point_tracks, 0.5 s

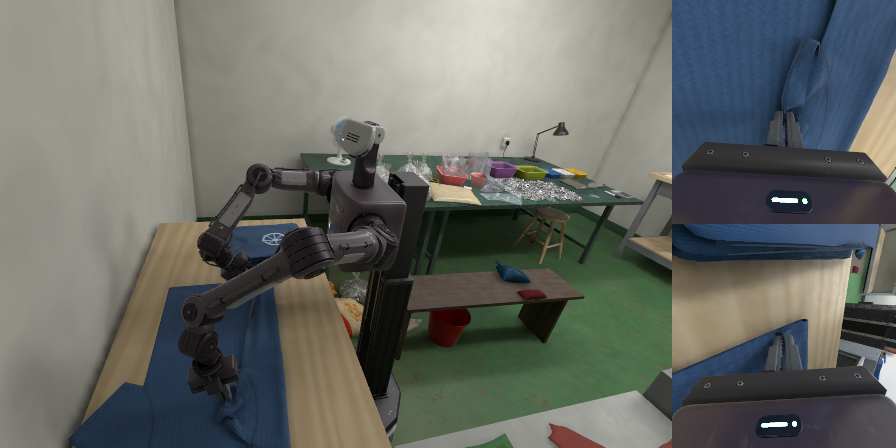R -316 216 1319, 62 60 52, 75 -65 -14, 4. L -285 446 879, 12 85 51, 96 -24 16, 4. Base. Camera 852, 9 -88 -46
0: (229.5, 262.3, 1.257)
1: (251.3, 280.8, 1.320)
2: (255.7, 276.9, 1.317)
10: (209.9, 366.1, 0.817)
11: (229.1, 394.1, 0.881)
12: (219.8, 397.0, 0.877)
base: (0.000, 0.000, 0.000)

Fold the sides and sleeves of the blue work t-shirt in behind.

0: (228.6, 260.5, 1.253)
1: (247.8, 281.6, 1.318)
2: (257.8, 272.8, 1.311)
10: (204.0, 366.0, 0.813)
11: (231.4, 391.8, 0.879)
12: (206.6, 399.5, 0.869)
